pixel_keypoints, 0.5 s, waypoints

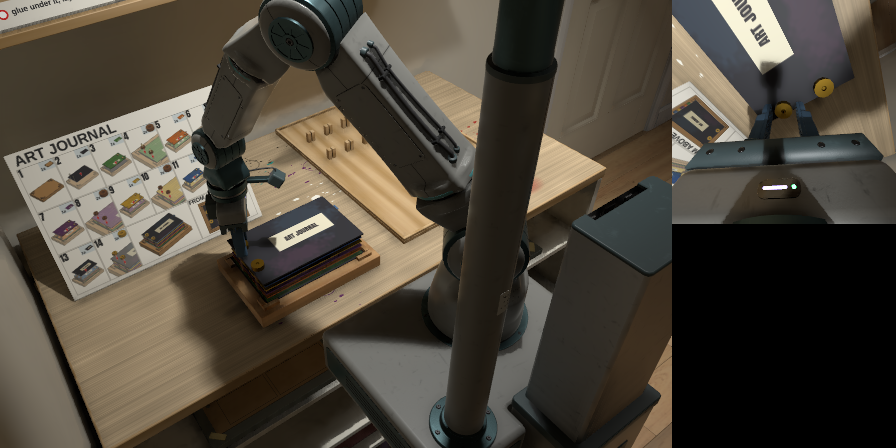R -178 36 1124, 6 75 66, 14 65 -75, 33. Base. Camera 863, -5 -75 -66

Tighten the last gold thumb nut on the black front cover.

R394451500393522490417531511 B500500500
